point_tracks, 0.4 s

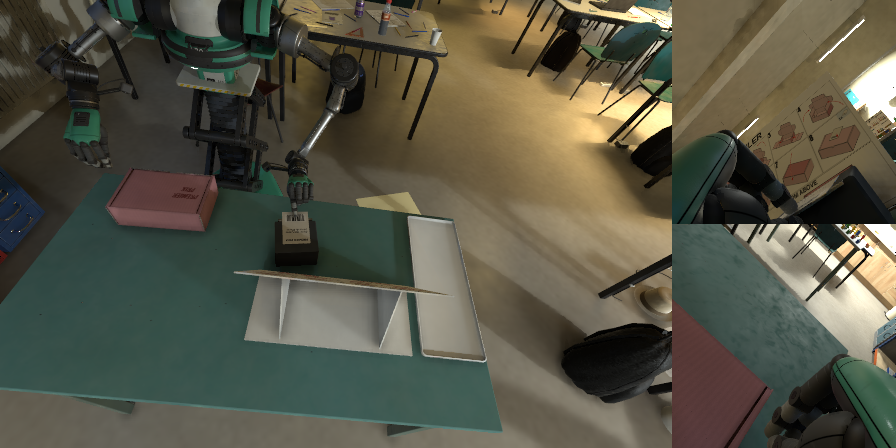R -629 -170 830, -11 68 72, 16 73 -67, 0, tips 14 43 124, 21 53 126, 4 51 125, -12 51 122, -28 53 109. L -122 -33 901, 4 99 -13, -17 13 98, 0, tips 15 -39 125, 16 -56 127, 6 -43 75, -10 -40 66, -21 -39 60. Base. Camera 1557, 13 -61 -78
0: (84.1, 120.6, 0.744)
1: (106.8, 159.1, 0.837)
2: (104.3, 163.4, 0.824)
3: (0.014, 0.043, 0.124)
4: (0.021, 0.053, 0.126)
5: (0.004, 0.051, 0.125)
6: (-0.012, 0.051, 0.122)
7: (-0.028, 0.053, 0.109)
10: (293.2, 172.7, 0.916)
11: (294.0, 212.4, 0.910)
12: (294.3, 211.3, 0.891)
13: (0.015, -0.039, 0.125)
14: (0.016, -0.056, 0.127)
15: (0.006, -0.043, 0.075)
16: (-0.010, -0.040, 0.066)
17: (-0.021, -0.039, 0.060)
base: (0.000, 0.000, 0.000)

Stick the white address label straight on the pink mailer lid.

0: (84.1, 120.8, 0.744)
1: (106.8, 159.2, 0.837)
2: (104.3, 163.6, 0.823)
3: (0.015, 0.046, 0.123)
4: (0.021, 0.050, 0.125)
7: (-0.028, 0.052, 0.109)
10: (293.2, 173.2, 0.916)
11: (294.1, 212.9, 0.910)
12: (294.3, 211.8, 0.891)
13: (0.016, -0.047, 0.121)
14: (0.018, -0.043, 0.122)
15: (0.006, -0.043, 0.070)
16: (-0.010, -0.040, 0.062)
17: (-0.020, -0.040, 0.056)
